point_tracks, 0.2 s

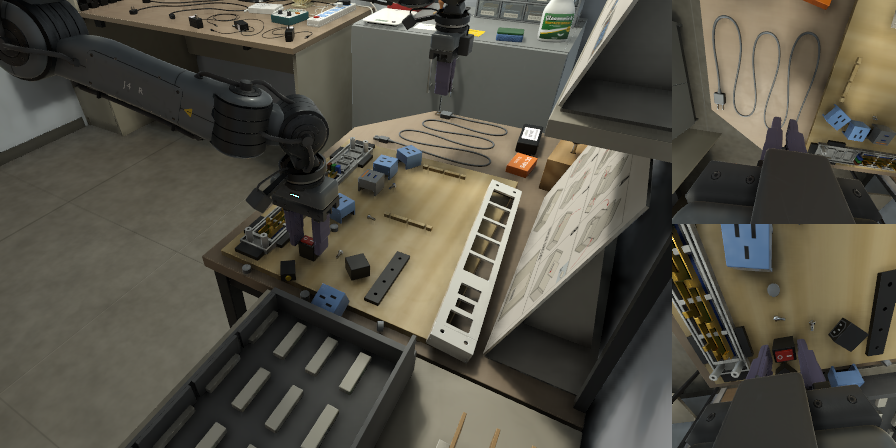R -45 27 742, 3 78 63, 86 30 -41, 38. L 237 -301 982, 3 78 63, -51 55 -66, 10. Base. Camera 531, -3 -78 -63
0: (302.7, 179.0, 0.667)
1: (293.7, 233.9, 0.754)
2: (322.7, 244.9, 0.731)
10: (449.8, 29.3, 0.907)
11: (440.0, 88.8, 0.973)
12: (444.8, 84.1, 0.992)
base: (0.000, 0.000, 0.000)

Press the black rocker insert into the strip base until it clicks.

0: (302.7, 179.0, 0.667)
1: (302.9, 237.5, 0.746)
2: (313.0, 241.3, 0.738)
10: (449.8, 29.3, 0.907)
11: (440.1, 88.8, 0.973)
12: (444.9, 84.1, 0.992)
